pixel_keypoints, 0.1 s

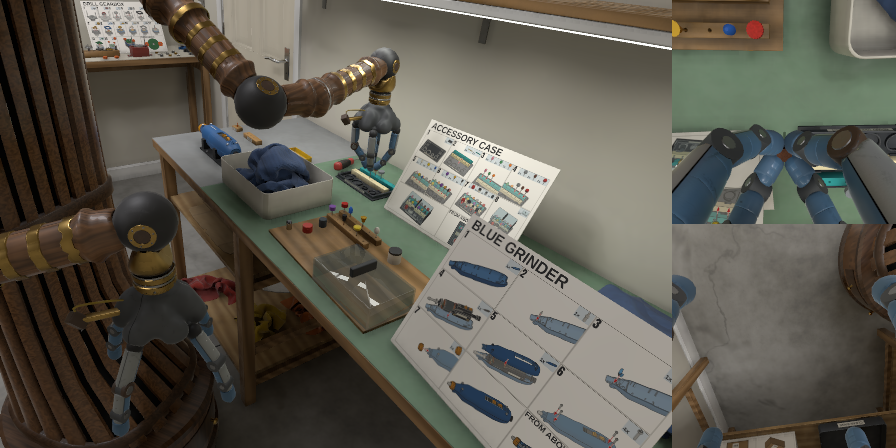R -274 241 762, -7 86 50, 34 -45 83, 195, tips 0 -110 179, 109 0 179, 0 109 179, -109 0 179. L 104 -178 1362, -8 87 49, -98 -17 14, 9, tips 0 14 179, 14 0 179, 0 -14 179, -15 0 178. Base. Camera 663, 7 -86 -50

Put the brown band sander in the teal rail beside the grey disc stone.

R325633500287795500370654500 L544343531536399530543402531t500492496i488500493m500513493r511500494 B500500500
